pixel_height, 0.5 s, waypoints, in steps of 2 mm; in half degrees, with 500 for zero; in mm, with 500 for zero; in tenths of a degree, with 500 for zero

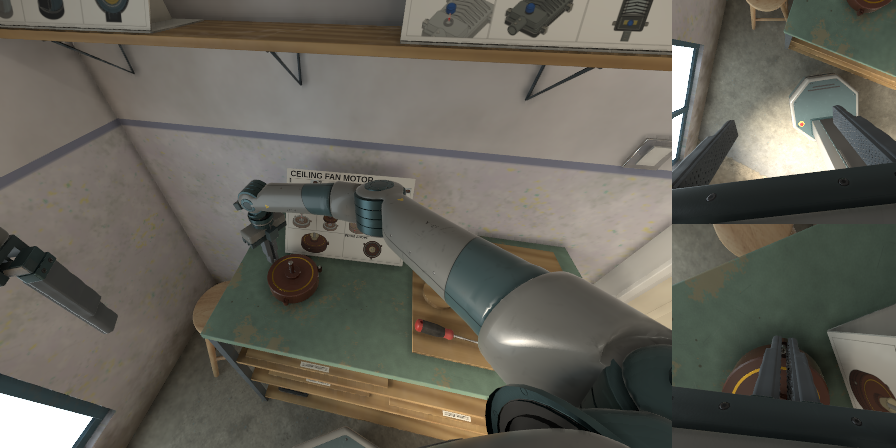R -210 680 526, 0 100 0, 64 0 77, 8. L -357 315 123, 0 100 0, 96 0 29, 128. Base. Camera 1591, 0 70 71, 100 0 0

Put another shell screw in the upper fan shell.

R272258453501499500492 L039336638500500500500 B501500500
